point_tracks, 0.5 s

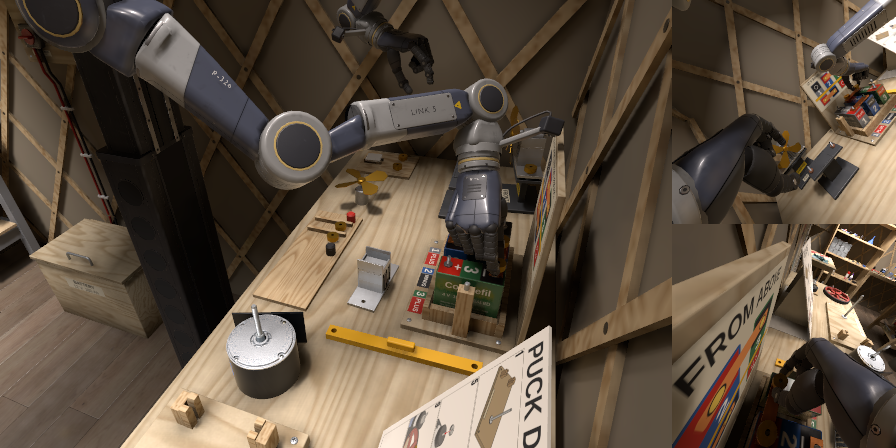R 243 56 668, 32 85 41, -46 52 -72, 10, tips 15 30 124, 15 64 125, 6 45 62, -10 43 56, -22 41 51. L 183 -311 979, 41 90 17, -57 10 82, 31, tips 15 -15 125, 15 -78 125, 6 -43 74, -10 -41 66, -22 -39 59. Base. Camera 574, -5 -82 -57
0: (480.9, 190.3, 0.618)
1: (497.3, 254.7, 0.679)
2: (493.5, 266.1, 0.657)
3: (0.015, 0.030, 0.124)
4: (0.015, 0.064, 0.125)
5: (0.006, 0.045, 0.062)
6: (-0.010, 0.043, 0.056)
7: (-0.022, 0.041, 0.051)
10: (396.9, 30.0, 0.958)
11: (409.6, 86.7, 0.999)
12: (426.0, 78.5, 0.958)
13: (0.015, -0.015, 0.125)
14: (0.015, -0.078, 0.125)
15: (0.006, -0.043, 0.074)
16: (-0.010, -0.041, 0.066)
17: (-0.022, -0.039, 0.059)
base: (0.000, 0.000, 0.000)

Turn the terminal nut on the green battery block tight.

0: (480.5, 193.3, 0.611)
1: (494.9, 254.0, 0.680)
2: (496.0, 266.9, 0.655)
3: (0.015, 0.028, 0.124)
4: (0.015, 0.066, 0.125)
7: (-0.021, 0.041, 0.051)
10: (396.7, 30.0, 0.958)
11: (409.5, 86.6, 0.999)
12: (425.8, 78.4, 0.958)
15: (0.006, -0.044, 0.074)
16: (-0.010, -0.041, 0.065)
17: (-0.021, -0.039, 0.059)
